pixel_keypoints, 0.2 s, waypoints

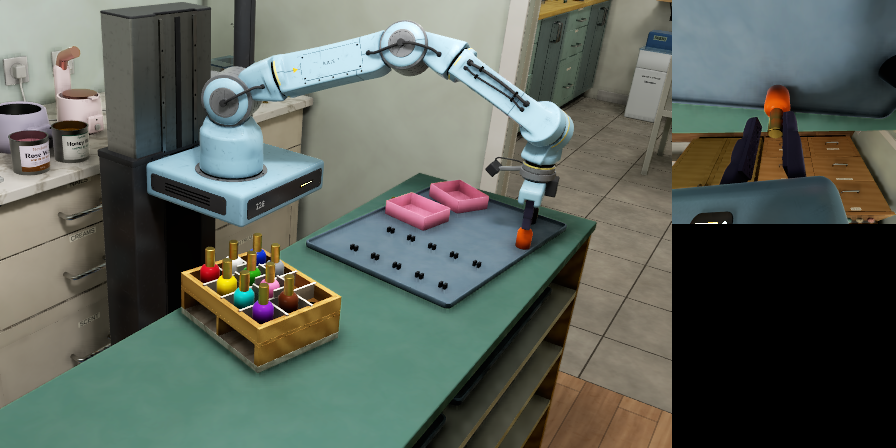R 394 -13 1504, -7 91 41, 36 -36 86, 26. Base. Camera 1524, 7 -91 -41

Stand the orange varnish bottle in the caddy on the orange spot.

R701407500690491507691487493
